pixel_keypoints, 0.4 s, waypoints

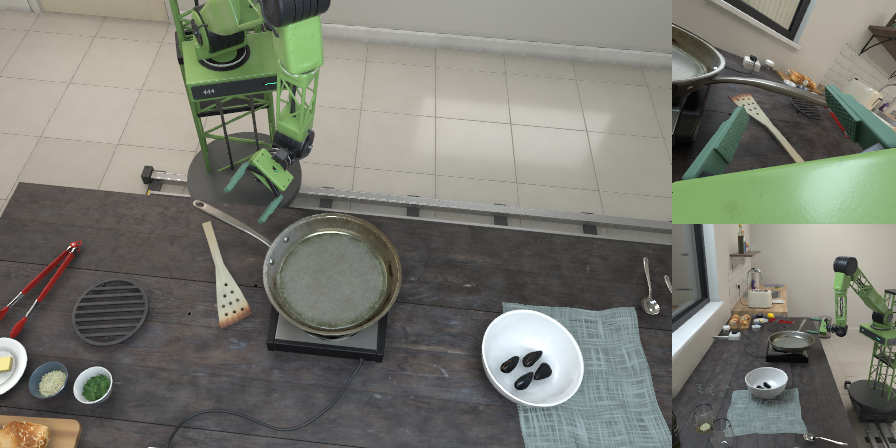R -220 -52 1366, -44 73 -51, -67 -65 -36, 104. Base. Camera 1255, 3 -56 -83

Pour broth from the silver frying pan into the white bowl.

R434420500427494500391445500 B500500500
